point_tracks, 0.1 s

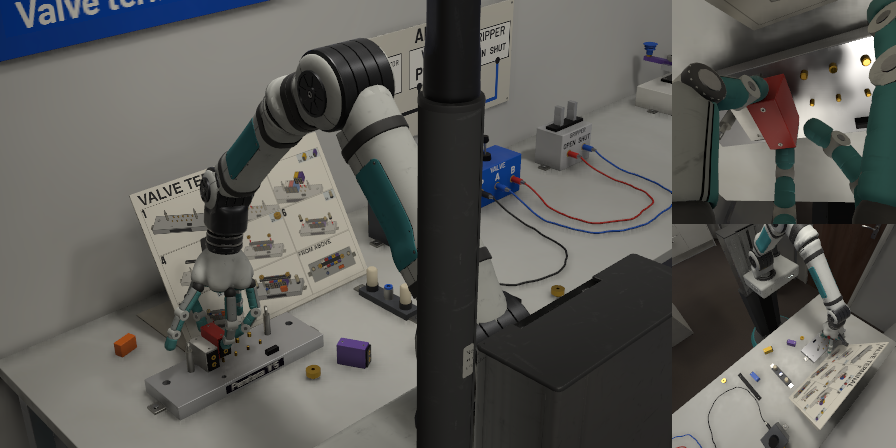R -196 179 1571, -9 94 33, 85 25 -47, 47, tips 0 -33 146, 89 -29 145, 15 20 143, -20 29 147, -89 -29 145. Base. Camera 935, -3 -89 -45
0: (222.2, 263.6, 1.531)
1: (202.9, 323.8, 1.586)
2: (234.3, 335.7, 1.555)
3: (0.000, -0.033, 0.146)
4: (0.089, -0.029, 0.145)
5: (0.015, 0.020, 0.143)
6: (-0.020, 0.029, 0.147)
7: (-0.089, -0.029, 0.145)
base: (0.000, 0.000, 0.000)

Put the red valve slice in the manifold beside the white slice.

0: (222.5, 266.6, 1.534)
1: (206.7, 327.9, 1.585)
2: (231.1, 337.2, 1.561)
3: (0.000, -0.026, 0.144)
4: (0.089, -0.029, 0.146)
5: (0.015, 0.021, 0.144)
6: (-0.015, 0.017, 0.142)
7: (-0.090, -0.029, 0.145)
